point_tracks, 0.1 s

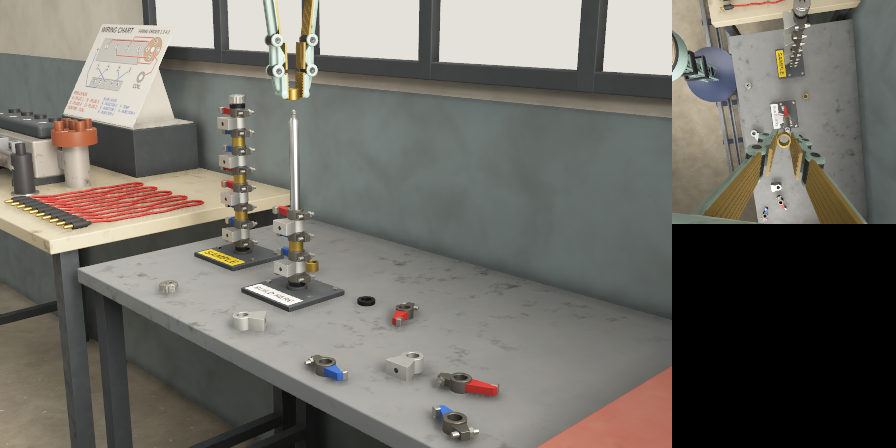R -75 -238 1399, 0 97 24, 89 -11 44, 25. Camera 1227, -1 -97 -26
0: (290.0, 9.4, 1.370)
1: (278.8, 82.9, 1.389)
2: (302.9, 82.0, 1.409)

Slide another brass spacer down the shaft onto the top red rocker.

0: (291.0, 13.5, 1.379)
1: (282.8, 86.4, 1.402)
2: (301.5, 85.5, 1.417)
